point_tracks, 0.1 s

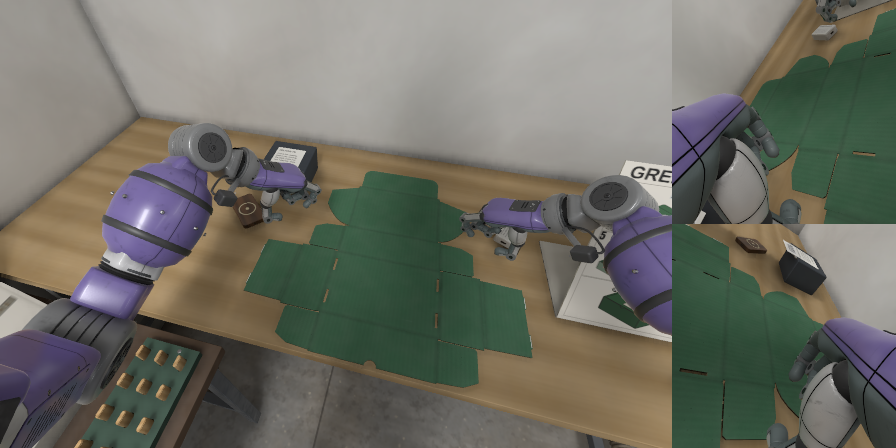R 291 41 617, -8 60 80, -76 -55 34, 28, tips 16 17 108, 16 76 108, 6 44 74, -10 40 66. L -85 -21 620, 7 63 77, -88 41 -25, 28, tips 16 -17 108, 16 -76 108, 6 -44 74, -10 -40 65. Base. Camera 573, 0 -65 -76
0: (513.6, 205.0, 0.521)
1: (492.5, 250.9, 0.608)
2: (470.1, 236.9, 0.625)
3: (0.016, 0.017, 0.108)
4: (0.016, 0.076, 0.108)
5: (0.006, 0.044, 0.074)
6: (-0.010, 0.040, 0.066)
10: (280.1, 166.4, 0.527)
11: (281.6, 217.6, 0.614)
12: (303.6, 207.9, 0.626)
13: (0.016, -0.017, 0.108)
14: (0.016, -0.076, 0.108)
15: (0.006, -0.044, 0.074)
16: (-0.010, -0.040, 0.065)
base: (0.000, 0.000, 0.000)

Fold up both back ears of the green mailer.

0: (510.7, 208.7, 0.528)
1: (490.8, 253.9, 0.615)
2: (467.7, 239.3, 0.632)
3: (0.016, 0.016, 0.107)
4: (0.016, 0.078, 0.108)
5: (0.006, 0.044, 0.075)
6: (-0.010, 0.040, 0.067)
10: (291.6, 172.1, 0.560)
11: (291.6, 218.9, 0.649)
12: (314.4, 211.1, 0.657)
13: (0.016, -0.016, 0.107)
14: (0.016, -0.078, 0.108)
15: (0.006, -0.044, 0.075)
16: (-0.010, -0.040, 0.066)
